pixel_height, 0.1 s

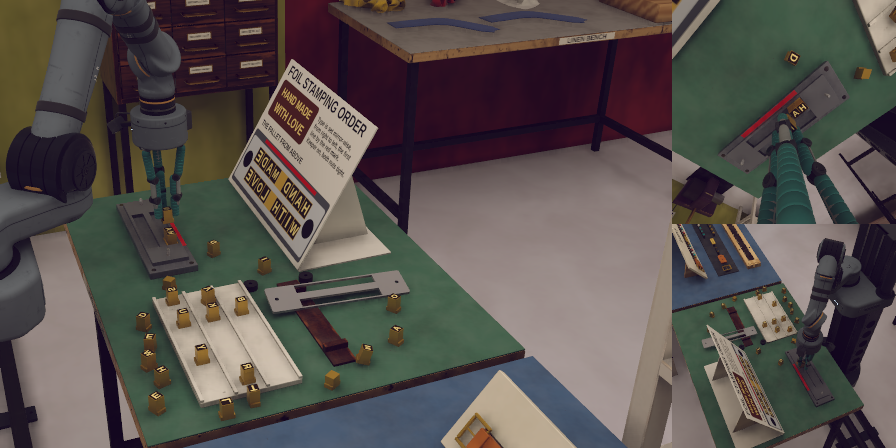R -307 789 1545, 0 100 -2, 43 -2 -90, 21. Base. Camera 853, 1 47 88, 100 -2 0

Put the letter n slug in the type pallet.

R163208061501504501496 B500500500
